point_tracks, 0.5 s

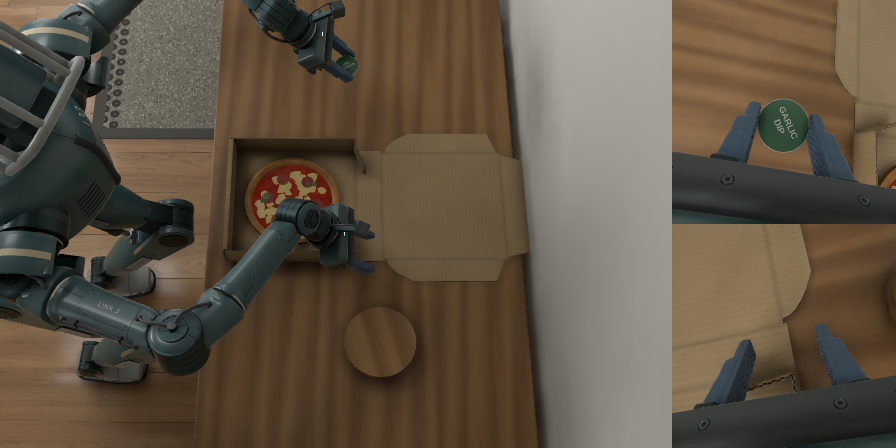R 60 53 1655, 60 31 73, 0 92 -39, 58. L 23 -318 1740, 63 35 69, -7 92 -40, 45. Base. Camera 1586, 0 -40 -92
0: (328.2, 231.2, 1.567)
1: (366.3, 231.5, 1.670)
2: (366.7, 269.9, 1.639)
10: (307.0, 34.5, 1.657)
11: (345.2, 78.0, 1.727)
12: (347.3, 50.8, 1.752)
base: (0.000, 0.000, 0.000)

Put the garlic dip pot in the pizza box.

0: (339.7, 224.6, 1.527)
1: (378.3, 225.3, 1.630)
2: (379.0, 264.5, 1.599)
10: (306.9, 34.4, 1.657)
11: (345.2, 77.4, 1.727)
12: (347.2, 51.3, 1.752)
